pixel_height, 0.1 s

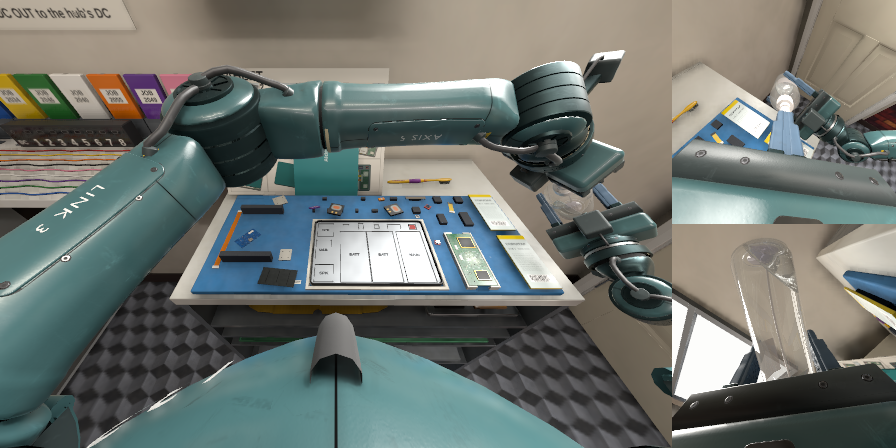R 444 267 349, 3 -16 99, -64 76 14, 58. L 347 197 294, 75 57 34, 41 1 -91, 0. Base. Head 0 46. Camera 388, 0 72 70, 100 0 0

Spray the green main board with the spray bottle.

R565186127501502500494 L551169208498496499500
